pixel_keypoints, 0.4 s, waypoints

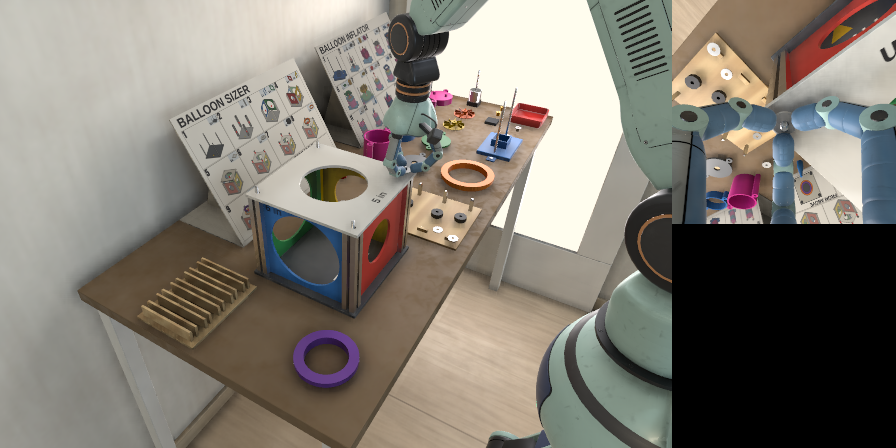R 133 -102 948, 0 80 60, -98 -11 15, 15, tips 0 -16 132, 14 7 133, -14 7 133. Base. Camera 690, 0 -80 -60

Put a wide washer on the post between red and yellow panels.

R573337504573425505563423503t500503498i495498497m505497497 B500500500
